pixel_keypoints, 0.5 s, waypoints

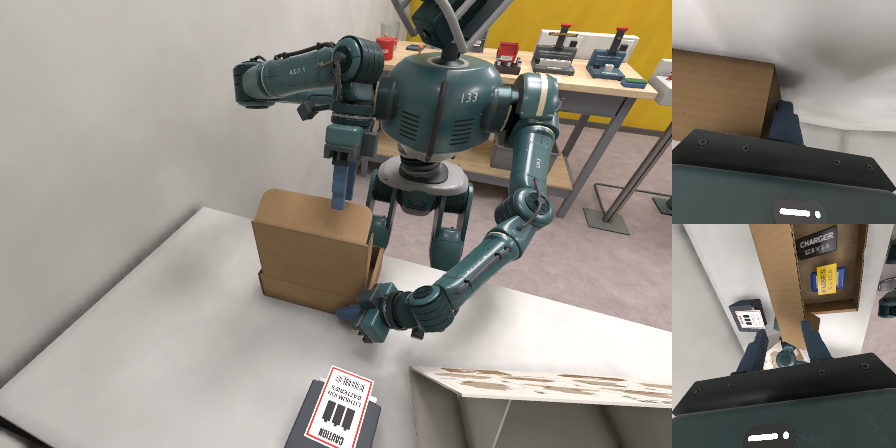R 12 -46 551, -10 92 38, 28 -34 89, 47. L 16 190 682, -69 23 69, -46 59 -67, 0. Base. Camera 628, 0 -75 -66

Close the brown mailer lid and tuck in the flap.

R509368470495487470508467480 L551628500503639497509625503 B500500500
